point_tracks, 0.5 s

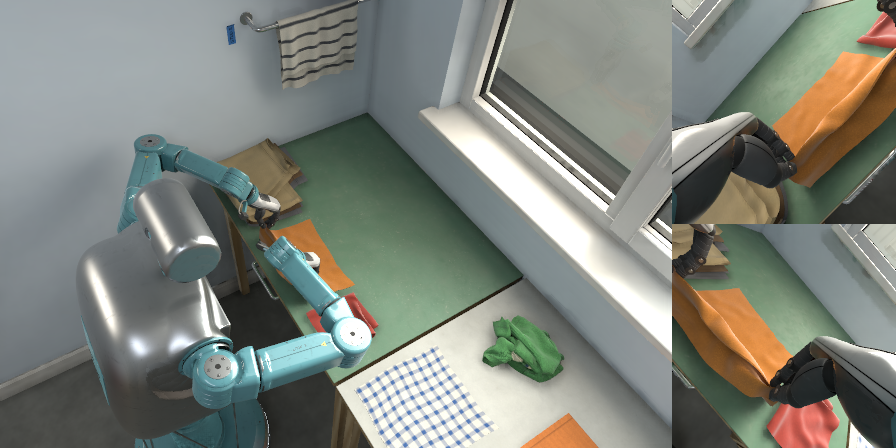R -94 159 1556, -15 69 71, 75 -38 53, 0, tips 15 37 126, 23 50 126, 4 51 126. L -219 2 1699, -17 67 73, -89 22 -40, 0, tips 15 -40 123, 21 -54 125, 4 -53 124. Base. Camera 2218, 3 -62 -78
0: (306.7, 251.1, 1.471)
1: (299.3, 280.1, 1.551)
2: (304.8, 277.0, 1.562)
3: (0.015, 0.037, 0.126)
4: (0.023, 0.050, 0.126)
5: (0.004, 0.051, 0.126)
10: (268.0, 196.8, 1.612)
11: (262.1, 224.4, 1.695)
12: (268.1, 223.0, 1.703)
13: (0.015, -0.040, 0.123)
14: (0.021, -0.054, 0.125)
15: (0.004, -0.053, 0.124)
base: (0.000, 0.000, 0.000)

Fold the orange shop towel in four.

0: (311.9, 255.0, 1.499)
1: (304.4, 283.2, 1.579)
2: (309.8, 280.2, 1.589)
3: (0.017, 0.055, 0.120)
4: (0.020, 0.039, 0.121)
5: (0.004, 0.045, 0.123)
10: (274.1, 199.1, 1.635)
11: (268.1, 226.3, 1.718)
12: (274.0, 224.9, 1.726)
13: (0.016, -0.045, 0.121)
14: (0.021, -0.050, 0.123)
